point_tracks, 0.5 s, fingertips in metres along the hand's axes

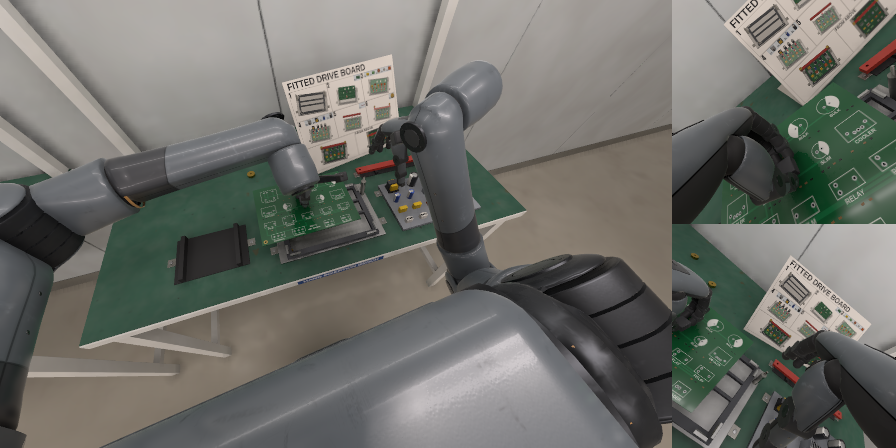R 121 -140 520, 0 56 83, -36 -77 52, 96, tips 17 -13 122, 29 106 123, 6 107 125, -18 107 121. L -89 -70 610, 0 55 83, 31 79 -52, 16, tips 17 -31 123, 25 -64 125, 6 -64 124, -13 -42 57. Base. Head -21 56. Camera 580, 0 -56 -83
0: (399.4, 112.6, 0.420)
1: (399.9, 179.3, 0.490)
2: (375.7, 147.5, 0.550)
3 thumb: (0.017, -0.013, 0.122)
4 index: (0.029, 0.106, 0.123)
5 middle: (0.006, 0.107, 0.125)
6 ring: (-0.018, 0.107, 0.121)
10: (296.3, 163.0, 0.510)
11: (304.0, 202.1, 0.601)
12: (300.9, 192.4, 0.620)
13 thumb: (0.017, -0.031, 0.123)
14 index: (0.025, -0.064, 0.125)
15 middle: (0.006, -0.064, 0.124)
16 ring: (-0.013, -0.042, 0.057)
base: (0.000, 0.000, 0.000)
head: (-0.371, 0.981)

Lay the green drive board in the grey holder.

0: (399.4, 112.6, 0.420)
1: (399.9, 179.4, 0.490)
2: (375.7, 147.6, 0.550)
10: (320.6, 170.6, 0.553)
11: (323.8, 203.9, 0.648)
12: (321.7, 198.5, 0.659)
13 thumb: (0.020, -0.055, 0.114)
14 index: (0.024, -0.051, 0.121)
15 middle: (0.006, -0.052, 0.119)
16 ring: (-0.013, -0.042, 0.058)
head: (-0.370, 0.981)
